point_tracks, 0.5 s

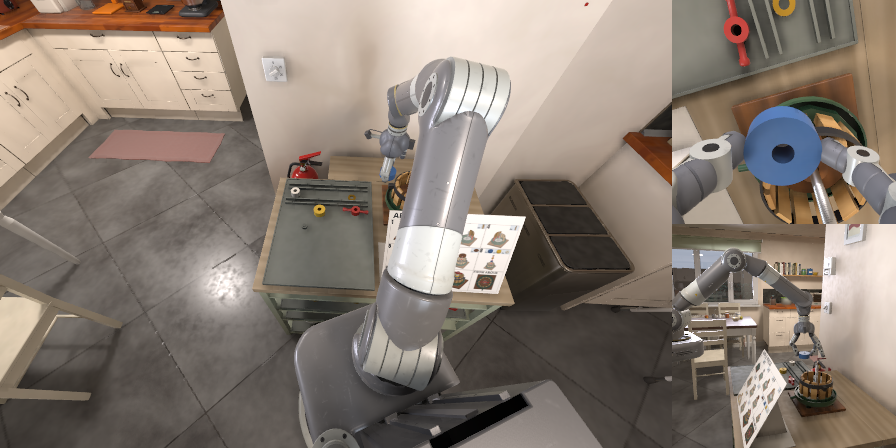R 197 -203 971, 2 54 84, 38 -78 49, 53, tips 0 -40 175, 30 94 176, 0 36 177, -30 97 176. Base. Camera 908, 0 -58 -81
0: (393.0, 143.2, 0.869)
1: (384.8, 175.5, 0.953)
2: (390.2, 162.2, 0.989)
3: (0.000, -0.040, 0.175)
4: (0.030, 0.094, 0.176)
5: (0.000, 0.036, 0.177)
6: (-0.030, 0.097, 0.176)
base: (0.000, 0.000, 0.000)

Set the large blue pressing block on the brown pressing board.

0: (429.6, 136.3, 0.863)
1: (419.0, 168.2, 0.949)
2: (421.5, 157.5, 0.979)
3: (0.000, -0.020, 0.171)
4: (0.030, 0.095, 0.176)
5: (0.000, 0.007, 0.169)
